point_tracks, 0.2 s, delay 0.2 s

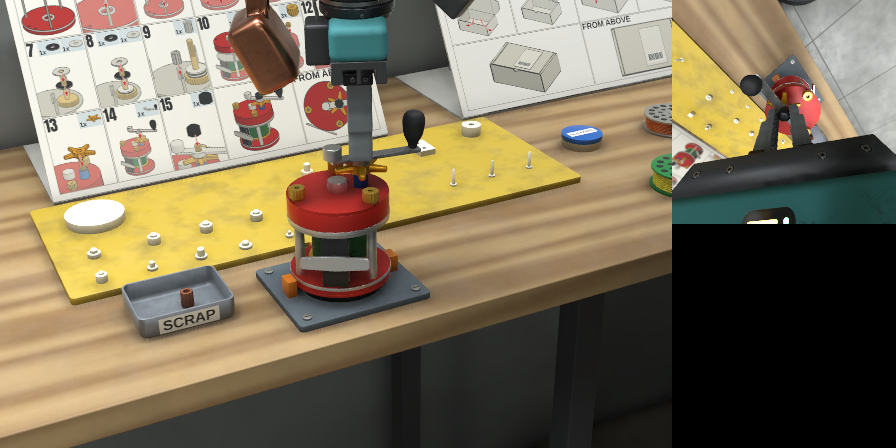R 22 -74 961, 4 89 45, 0 45 -89, 17. Base. Camera 515, -3 -89 -45
0: (355.9, 9.7, 0.907)
1: (359.1, 132.7, 0.978)
2: (359.8, 148.6, 0.945)
base: (0.000, 0.000, 0.000)

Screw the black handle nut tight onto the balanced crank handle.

0: (355.7, 9.6, 0.907)
1: (350.7, 131.2, 0.981)
2: (367.8, 150.1, 0.941)
